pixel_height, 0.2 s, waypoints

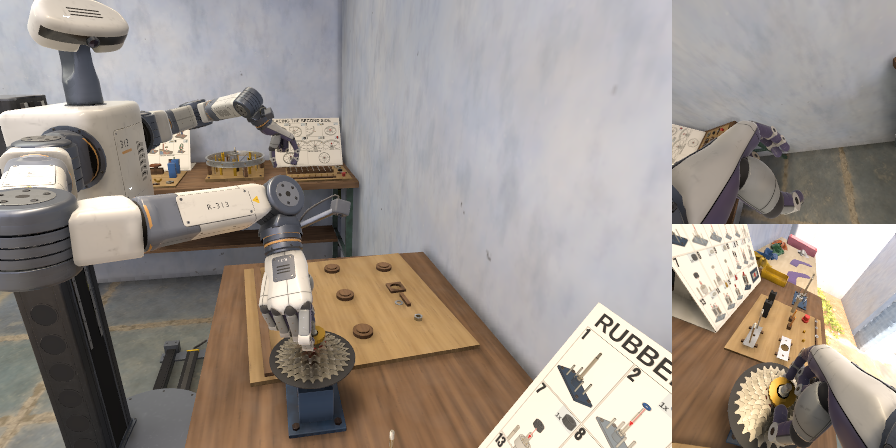R -37 388 511, 22 98 2, 1 1 -100, 21, tips 15 21 106, 17 71 107, 6 44 67, -10 41 60, -21 41 54. L -172 290 1315, 1 100 -1, -81 1 -58, 55, tips 15 -12 124, 24 -82 125, 7 -82 125, -10 -40 66, -21 -39 59. Base. Camera 526, 0 36 93, 100 0 0

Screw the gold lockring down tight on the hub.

R312338136499539501485t502503499i500496499m500500500r500500500l500499500 L284161236500500500501t500500500i500500500m500500500r500500500l500499500 B500501500
